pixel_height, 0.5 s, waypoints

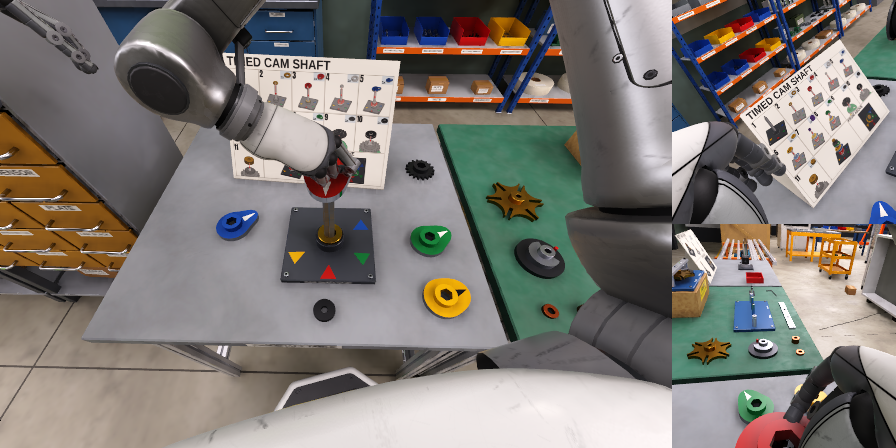R -14 288 332, 23 87 44, 88 0 -47, 22, tips 15 25 122, 18 77 123, 7 48 67, -11 47 60. L -416 176 384, 21 97 -13, -53 0 -85, 104, tips 9 10 133, 25 -112 135, 6 -113 135, -11 -113 131. Base. Head -13 53. Camera 521, 0 80 60, 100 0 0

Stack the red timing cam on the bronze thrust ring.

R327209124499499500484t502521494i502479492m500500500r500500500 L039079345 B500500500 E501500
